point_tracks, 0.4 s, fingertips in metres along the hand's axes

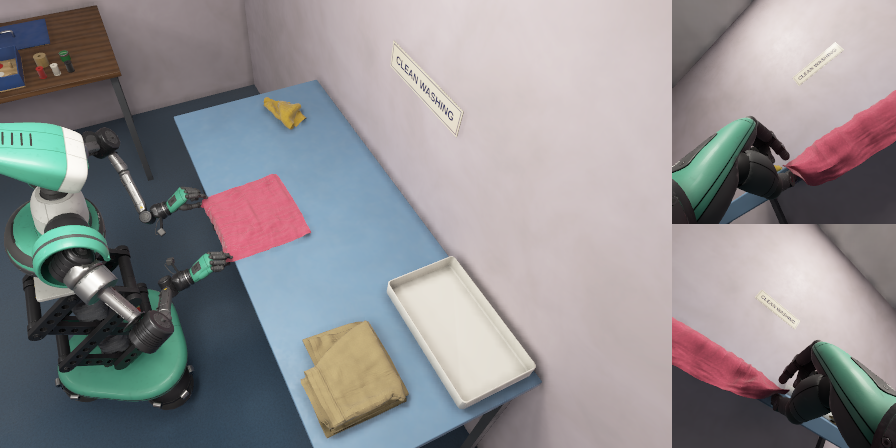R -389 131 1842, 81 -2 59, 40 -71 -58, 7, tips 15 31 124, 15 63 125, 6 43 74, -10 41 66, -22 39 59. L -523 -93 2024, 81 -3 58, -40 71 58, 7, tips 15 -31 125, 15 -62 125, 6 -44 74, -10 -40 66, -22 -39 60. Base. Camera 2320, 2 -63 -77
0: (194.7, 261.5, 1.771)
1: (226.0, 261.9, 1.849)
2: (228.1, 257.0, 1.834)
3 thumb: (0.015, 0.031, 0.124)
4 index: (0.015, 0.063, 0.125)
5 middle: (0.006, 0.043, 0.074)
6 ring: (-0.010, 0.041, 0.066)
7 little: (-0.022, 0.039, 0.059)
10: (172.6, 199.4, 1.954)
11: (202.1, 201.9, 2.032)
12: (203.7, 196.9, 2.016)
13 thumb: (0.015, -0.031, 0.125)
14 index: (0.015, -0.062, 0.125)
15 middle: (0.006, -0.044, 0.074)
16 ring: (-0.010, -0.040, 0.066)
17 little: (-0.022, -0.039, 0.060)
base: (0.000, 0.000, 0.000)

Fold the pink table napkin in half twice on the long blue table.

0: (192.8, 262.1, 1.769)
1: (224.3, 262.4, 1.847)
2: (226.3, 257.5, 1.832)
4 index: (0.016, 0.063, 0.125)
7 little: (-0.021, 0.039, 0.059)
10: (170.4, 199.8, 1.952)
11: (199.9, 202.3, 2.029)
12: (201.6, 197.3, 2.014)
13 thumb: (0.015, -0.032, 0.125)
15 middle: (0.006, -0.044, 0.075)
16 ring: (-0.010, -0.041, 0.066)
17 little: (-0.021, -0.040, 0.059)
